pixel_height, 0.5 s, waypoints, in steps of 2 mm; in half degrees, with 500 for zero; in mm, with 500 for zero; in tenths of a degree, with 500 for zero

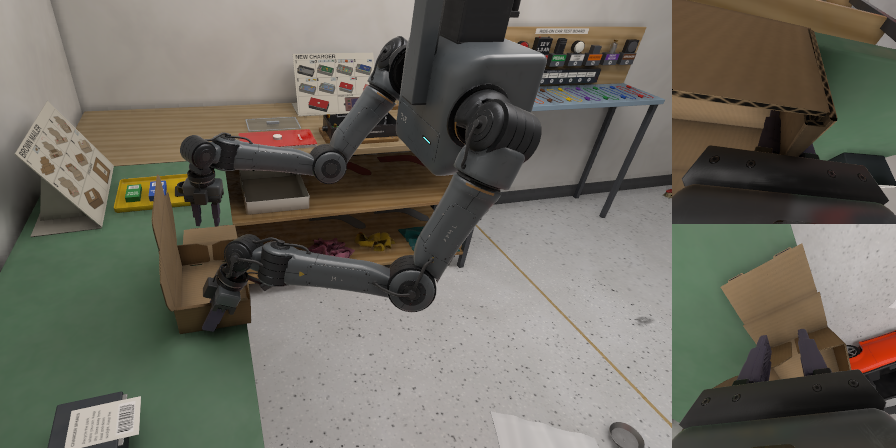R -322 703 1023, 0 100 0, 100 0 4, 39. L -257 789 729, -43 89 -15, 26 -4 -96, 15. Base. Camera 1632, 3 56 83, 100 -5 0

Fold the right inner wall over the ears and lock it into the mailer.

R206213460498541501461 L209322420498500502496 B500500500
